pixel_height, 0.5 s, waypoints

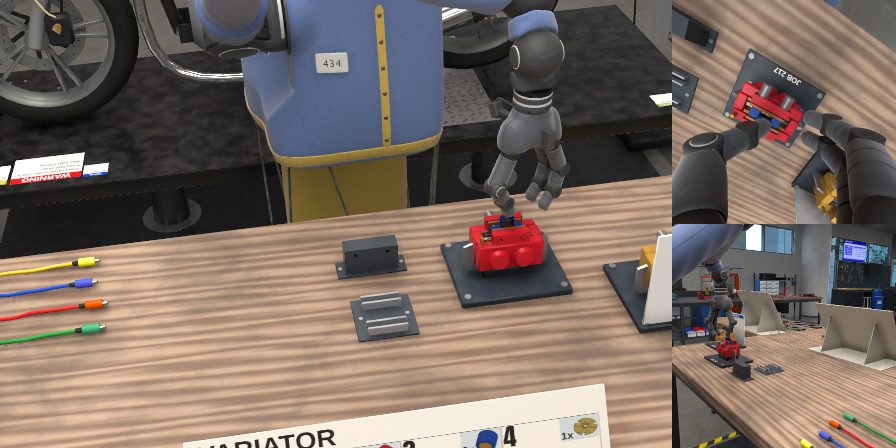R 255 899 1265, -2 100 -1, 84 3 54, 41, tips 0 -29 175, 15 35 178, -15 35 178. Camera 1034, -3 59 81, 100 6 0

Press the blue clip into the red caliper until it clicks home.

R521176184502500498523t500485503i500506500m500507500
